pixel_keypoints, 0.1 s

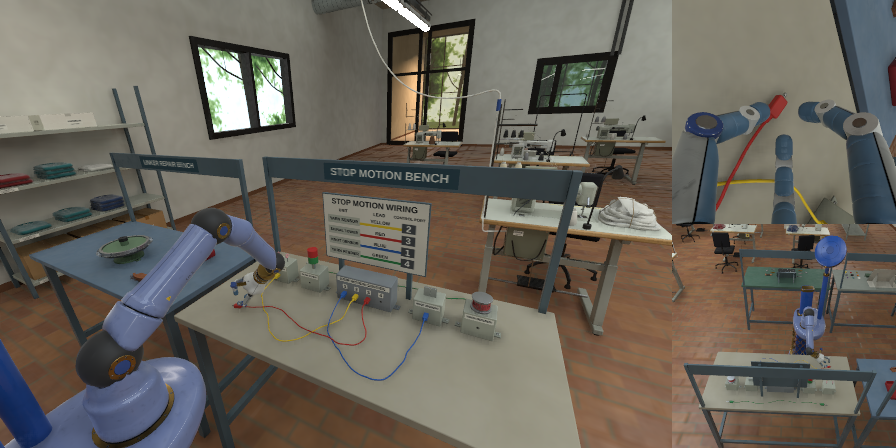R -371 286 1174, -62 60 50, -6 -67 74, 32, tips 0 -24 147, 21 12 146, -21 12 147. Base. Camera 1604, -5 -93 -37

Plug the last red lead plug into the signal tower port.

R420584503404617501406600501i500500500m500500500
